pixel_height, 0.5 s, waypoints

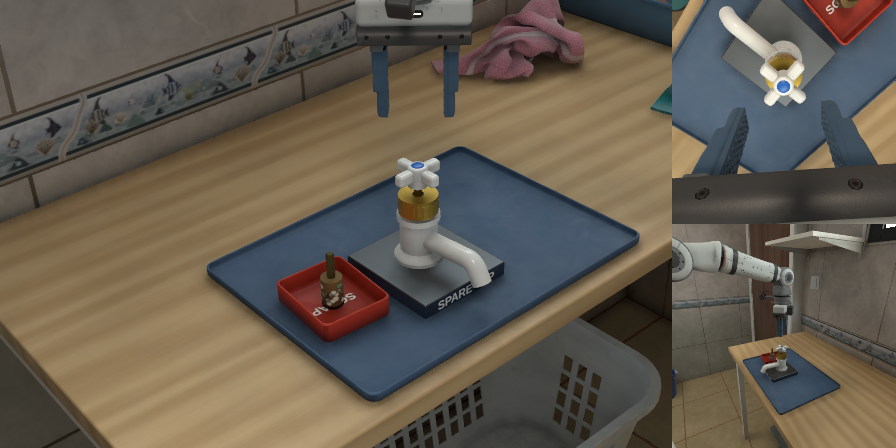R 54 487 975, 0 100 1, -99 0 11, 56. Camera 698, -3 54 84, 100 6 0

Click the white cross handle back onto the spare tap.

R415088226500500500500
